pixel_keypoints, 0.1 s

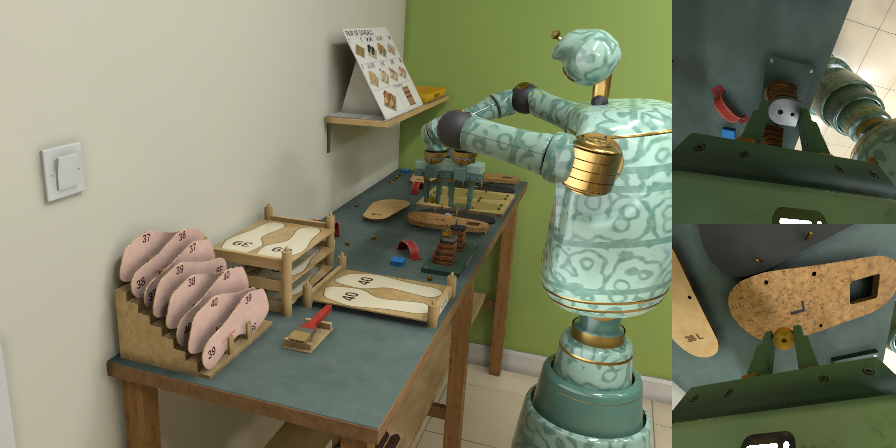R 300 -78 2122, -2 96 29, 91 14 -39, 26. L 345 -57 1899, -3 95 32, 93 15 -35, 39. Base. Camera 645, 2 -95 -30

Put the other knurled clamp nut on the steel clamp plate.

R597405500591461497597462502 L626412493625475498618473491 B500500500
